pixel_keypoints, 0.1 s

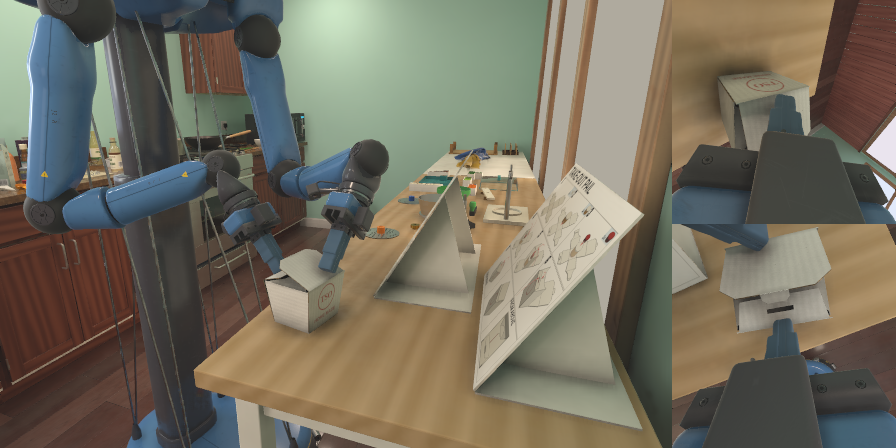R -109 80 771, 53 84 -12, -56 23 -80, 0. L -13 72 718, -35 89 -30, -44 -44 -78, 0. Base. Camera 376, -2 -96 -27

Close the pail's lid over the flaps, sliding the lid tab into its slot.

R411483500446559500439564500 L513473504486557501493565507 B500500500
